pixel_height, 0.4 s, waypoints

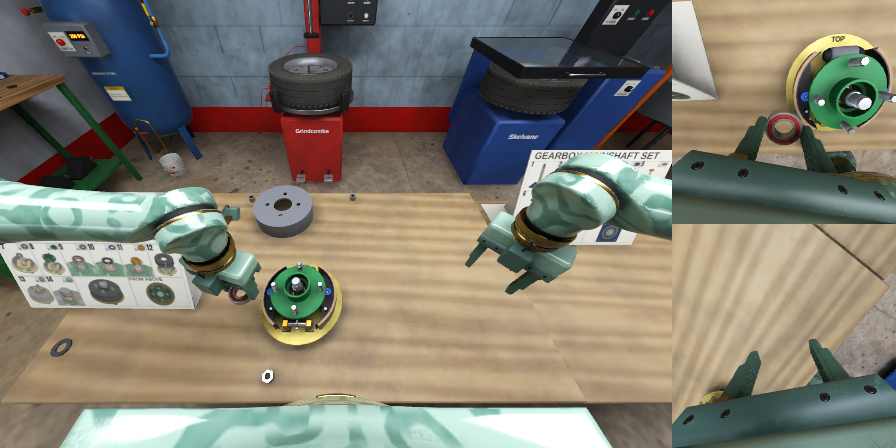R 301 394 205, 0 100 -1, 69 0 -72, 68. L -191 426 188, -1 100 0, 96 1 -28, 48. Base. Head 0 50. Camera 582, 0 77 64, 100 0 0

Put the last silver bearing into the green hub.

R490272188500500500500 L283271186500500499490 B500500500
